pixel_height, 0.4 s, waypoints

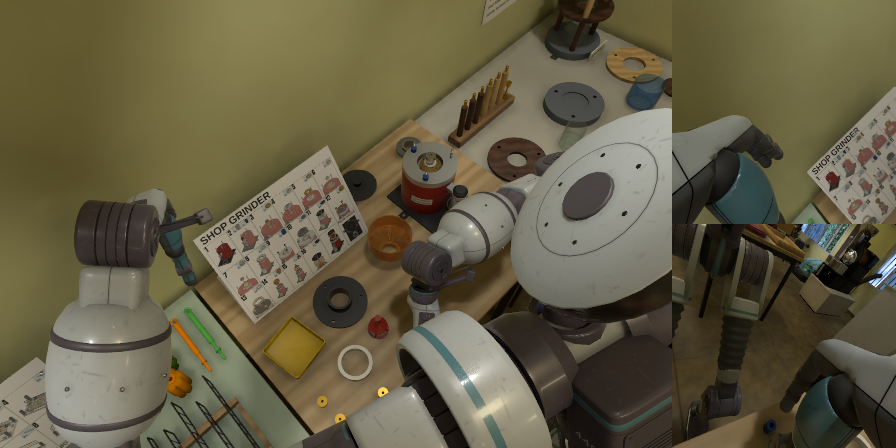R 120 1147 353, -1 100 1, -13 0 -99, 15, tips 21 33 153, 23 83 155, 9 54 92. L -342 699 411, 0 100 0, 45 0 -89, 119, tips 21 14 152, 30 -130 154, 6 -130 154. Base. Camera 1208, -7 85 53, 100 9 0

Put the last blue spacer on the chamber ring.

R423356017499501499499t500500500i500500500m500500500 L175243509 B500500500
